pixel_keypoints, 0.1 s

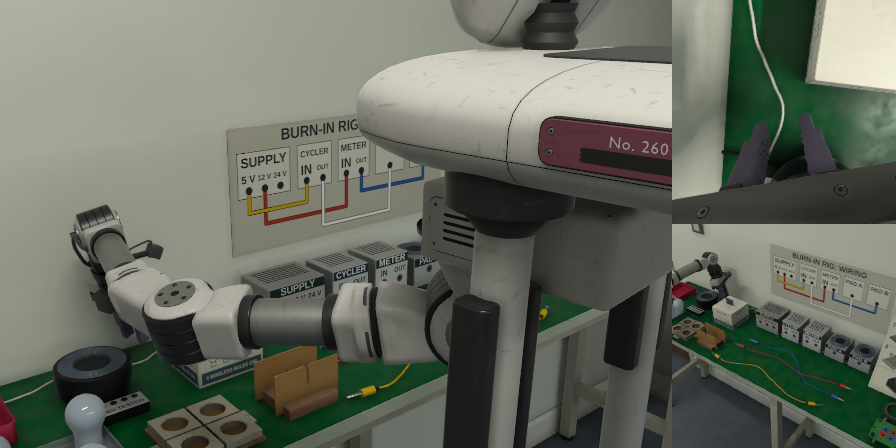R -366 198 1300, 13 86 50, 85 16 -50, 30. Base. Camera 637, 0 -96 -29

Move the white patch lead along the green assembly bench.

R282583502290658502309668502 B500500500
